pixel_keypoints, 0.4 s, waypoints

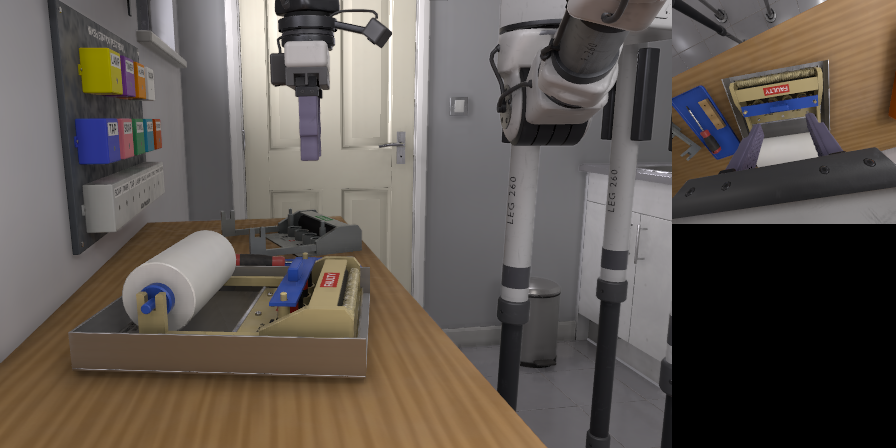R -30 -93 682, 2 98 19, -1 19 -98, 60. Base. Camera 278, -1 -98 -19

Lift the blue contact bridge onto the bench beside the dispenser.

R451241534457384531449390535
